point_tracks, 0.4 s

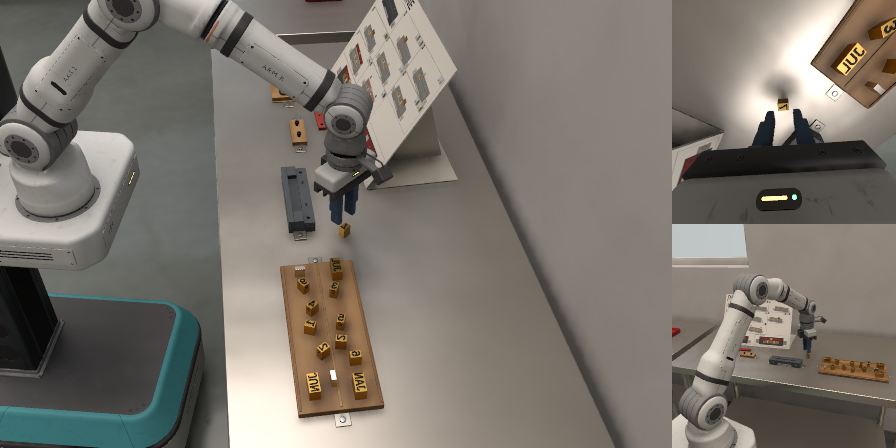R 13 -22 1313, -3 72 70, -67 50 -54, 26. Base. Camera 955, 3 -72 -70
0: (344.8, 160.1, 1.230)
1: (350.6, 205.1, 1.326)
2: (333.8, 217.4, 1.301)
base: (0.000, 0.000, 0.000)

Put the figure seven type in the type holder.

0: (344.8, 171.5, 1.248)
1: (350.4, 215.0, 1.344)
2: (334.0, 227.5, 1.319)
